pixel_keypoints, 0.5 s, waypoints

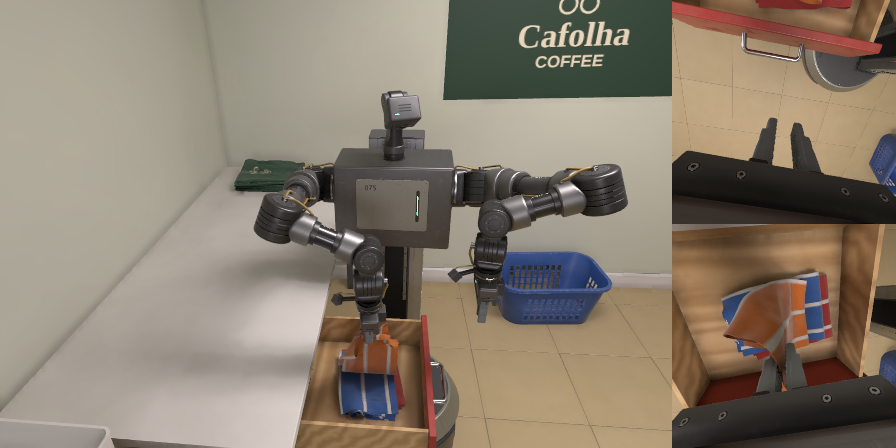R 91 313 1283, 5 81 59, 0 -59 81, 7. L 390 243 1245, 4 89 46, 18 -46 87, 20. Base. Camera 1723, -4 -89 -46

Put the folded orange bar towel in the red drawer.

R534695471534737481533727476 L648578500 B500500500
